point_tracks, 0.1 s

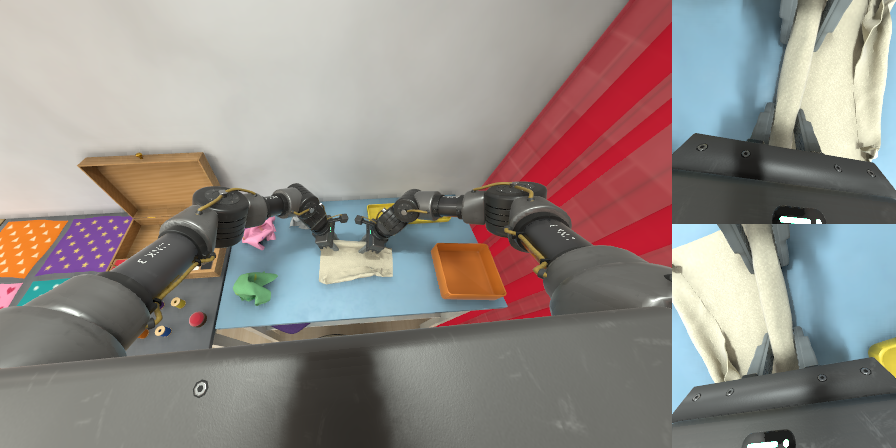R 101 87 863, -38 48 79, 8 -84 54, 27. L 0 79 866, 38 53 76, -8 83 -54, 27. Base. Head -5 57. Camera 788, 0 -54 -84
0: (377.6, 231.7, 0.767)
1: (361.0, 251.2, 0.850)
2: (361.2, 240.2, 0.875)
10: (321.7, 227.3, 0.775)
11: (334.4, 248.8, 0.853)
12: (335.4, 238.0, 0.878)
base: (0.000, 0.000, 0.000)
head: (-0.086, 0.995)

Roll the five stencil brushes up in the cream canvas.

0: (377.5, 232.0, 0.769)
1: (361.0, 251.1, 0.853)
2: (361.2, 240.9, 0.877)
10: (321.7, 227.6, 0.777)
11: (334.2, 248.7, 0.856)
12: (335.1, 238.5, 0.880)
head: (-0.083, 0.996)
